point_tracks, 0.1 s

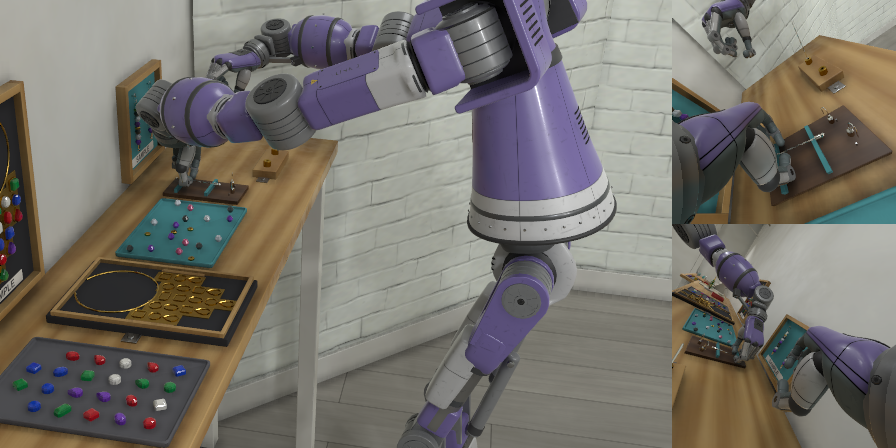R -249 -255 1905, -39 92 -3, -51 -25 -82, 10, tips 17 29 106, 17 65 107, 6 43 75, -10 41 66. L -289 -81 1781, -3 90 44, -12 43 -89, 6, tips 18 -32 106, 18 -62 108, 7 -43 74, -10 -40 66. Base. Camera 729, 4 -90 -44
0: (239.9, 50.5, 1.910)
1: (221.8, 104.8, 1.918)
2: (212.9, 99.7, 1.893)
3: (0.017, 0.029, 0.106)
4: (0.017, 0.065, 0.107)
5: (0.006, 0.043, 0.075)
6: (-0.010, 0.041, 0.066)
10: (186.3, 124.6, 1.728)
11: (186.9, 184.6, 1.769)
12: (190.4, 179.5, 1.792)
13: (0.018, -0.032, 0.106)
14: (0.018, -0.062, 0.108)
15: (0.007, -0.043, 0.074)
16: (-0.010, -0.040, 0.066)
base: (0.000, 0.000, 0.000)

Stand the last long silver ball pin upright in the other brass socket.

0: (239.9, 50.5, 1.910)
1: (221.8, 104.9, 1.918)
2: (212.9, 99.7, 1.893)
6: (-0.010, 0.040, 0.067)
10: (186.5, 125.5, 1.729)
11: (187.1, 185.4, 1.770)
12: (190.6, 180.3, 1.793)
13: (0.018, -0.031, 0.106)
